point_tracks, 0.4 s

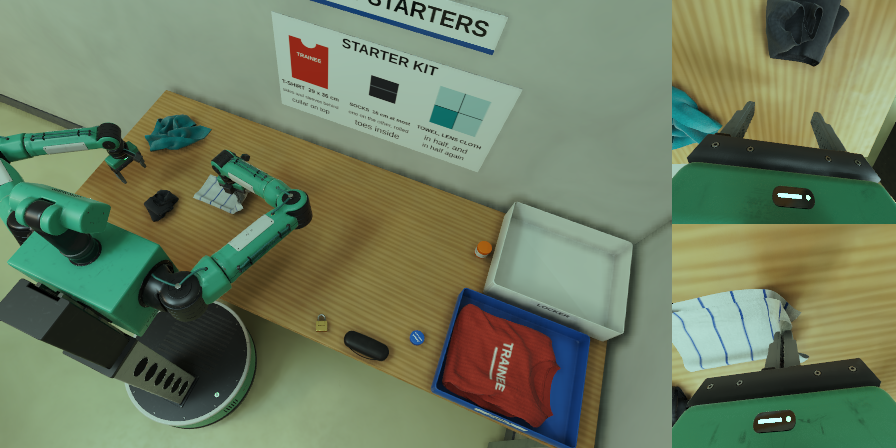R -376 -109 1676, 8 51 86, 92 30 -26, 3. L -779 -198 1638, -2 49 87, -60 69 -40, 84. Base. Camera 2303, 3 -48 -88
0: (230.8, 176.9, 1.573)
1: (237.0, 194.5, 1.679)
2: (241.9, 196.2, 1.673)
10: (119.3, 151.6, 1.533)
11: (121.6, 180.2, 1.617)
12: (142.9, 162.8, 1.659)
base: (0.000, 0.000, 0.000)

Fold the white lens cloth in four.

0: (226.3, 173.5, 1.567)
1: (234.2, 191.9, 1.671)
2: (239.0, 193.4, 1.664)
10: (119.3, 151.7, 1.533)
11: (121.6, 180.3, 1.617)
12: (142.9, 162.8, 1.659)
